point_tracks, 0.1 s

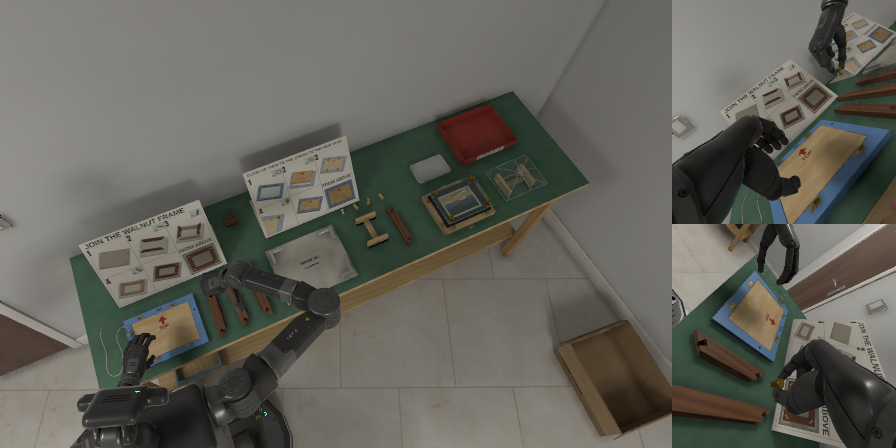R -422 229 1649, -9 17 98, -97 22 -13, 4, tips 15 33 124, 16 58 126, 6 45 63, -10 43 56, -22 42 51. L -621 418 1585, 0 -7 100, 1 100 7, 50, tips 15 -14 124, 21 -79 125, 4 -79 126, -12 -80 122, -27 -82 109. Base. Camera 1709, 1 -46 -89
0: (209.1, 286.9, 1.532)
1: (218.2, 287.4, 1.651)
2: (211.4, 289.0, 1.648)
3: (0.015, 0.033, 0.124)
4: (0.016, 0.058, 0.126)
5: (0.006, 0.045, 0.063)
6: (-0.010, 0.043, 0.056)
7: (-0.022, 0.042, 0.051)
10: (135.7, 359.8, 1.465)
11: (151.3, 357.1, 1.587)
12: (150.4, 336.7, 1.582)
13: (0.015, -0.014, 0.124)
14: (0.021, -0.079, 0.125)
15: (0.004, -0.079, 0.126)
16: (-0.012, -0.080, 0.122)
17: (-0.027, -0.082, 0.109)
base: (0.000, 0.000, 0.000)

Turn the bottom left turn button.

0: (209.1, 286.9, 1.532)
1: (217.7, 287.6, 1.651)
2: (212.0, 288.9, 1.648)
3: (0.017, 0.047, 0.120)
4: (0.018, 0.044, 0.120)
10: (137.5, 364.5, 1.466)
11: (151.8, 366.1, 1.584)
12: (151.6, 344.9, 1.587)
